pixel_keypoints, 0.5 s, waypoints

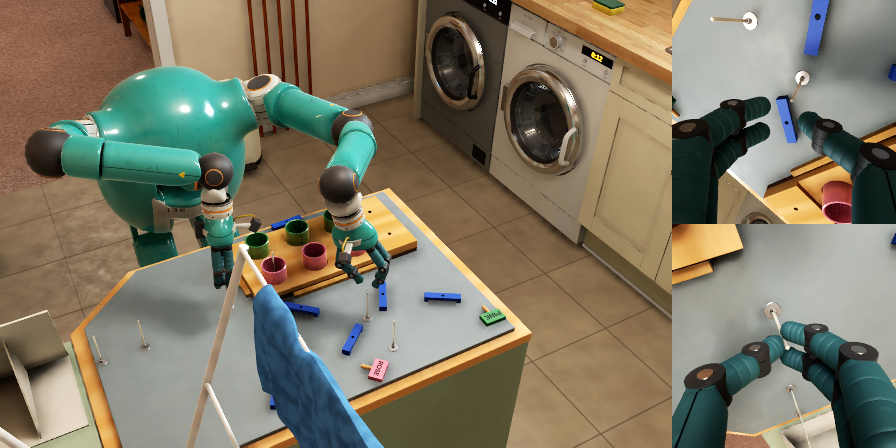R -229 113 1465, 1 91 42, 25 40 -88, 0, tips 0 -7 145, 12 6 147, -12 4 146. L 64 108 1463, 25 77 59, -92 0 39, 21, tips 0 20 146, 12 -18 147, -12 -19 146. Base. Camera 1120, -2 -78 -62

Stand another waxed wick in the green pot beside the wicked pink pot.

R409408588412481584416486586t500501500i500497499m500499500 L516510500520577501541578499t500500500i500500500m500500500 B500500500
